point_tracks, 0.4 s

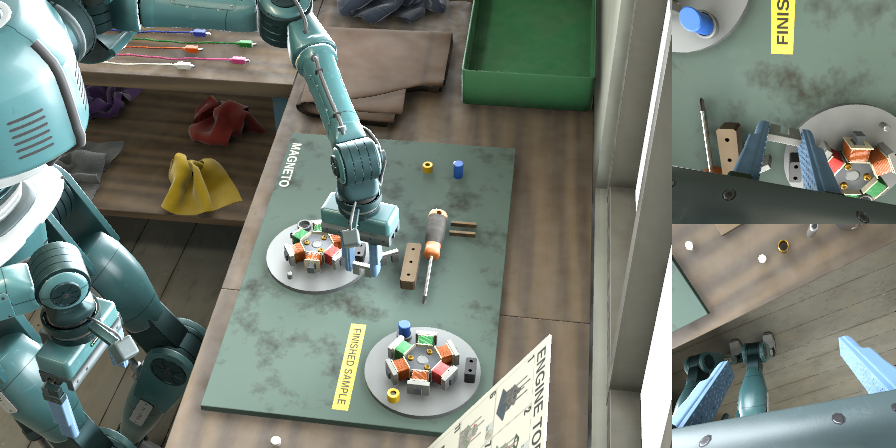R -306 213 1422, 5 74 67, -38 63 -67, 110. L 42 64 1767, 6 75 66, -93 -21 31, 31. Base. Camera 1301, -5 -74 -67
0: (74.2, 327.0, 1.341)
1: (119.7, 354.6, 1.465)
2: (65.9, 430.0, 1.378)
10: (358.3, 206.3, 1.687)
11: (346.5, 260.3, 1.775)
12: (376.9, 267.4, 1.759)
base: (0.000, 0.000, 0.000)

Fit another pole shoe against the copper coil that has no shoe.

0: (74.1, 326.6, 1.341)
1: (119.7, 354.3, 1.465)
2: (65.9, 429.7, 1.377)
10: (308.6, 191.0, 1.702)
11: (307.9, 247.9, 1.784)
12: (320.3, 249.1, 1.780)
